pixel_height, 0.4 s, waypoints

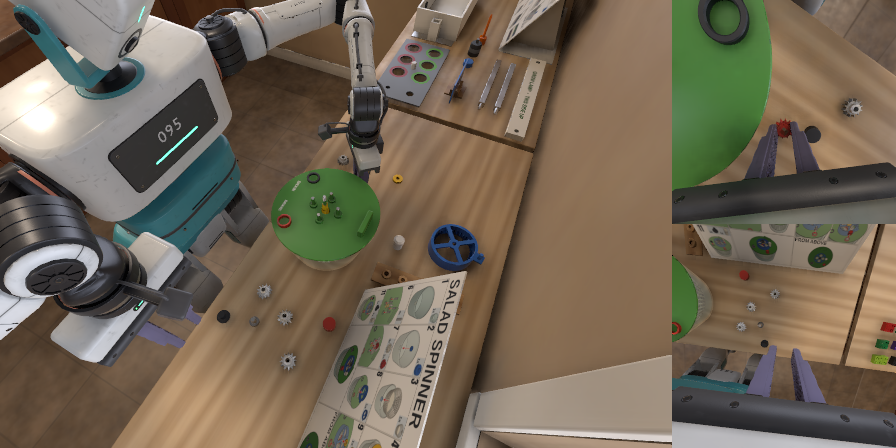R -226 482 115, 0 100 0, -45 0 -89, 25. L 53 701 535, 0 100 0, -23 0 97, 22. Base. Camera 745, -1 86 51, 100 1 0

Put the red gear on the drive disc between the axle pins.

R181327263 L358149200501494500478 B500500500
